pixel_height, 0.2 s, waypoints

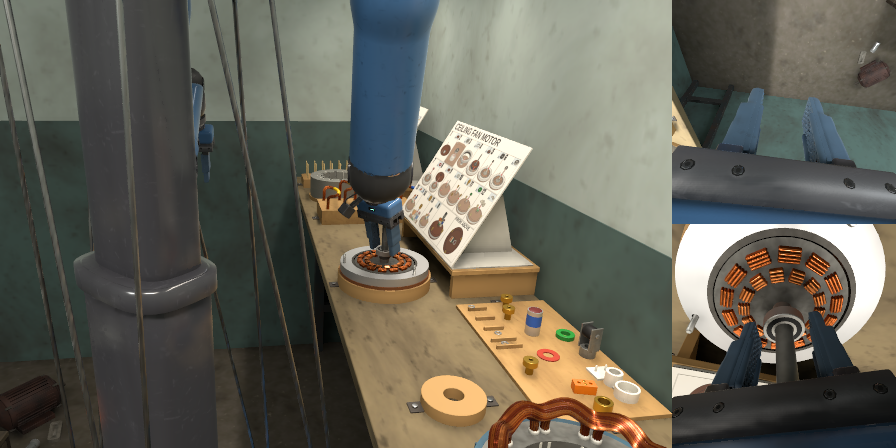R 120 428 1129, 18 97 19, -72 -1 70, 48. L -329 299 1233, -3 97 25, -99 0 -10, 40. Base. Camera 515, 1 32 95, 100 -2 0

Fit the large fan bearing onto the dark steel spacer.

R383242094500500500500 L195175216500500500500 B500500500
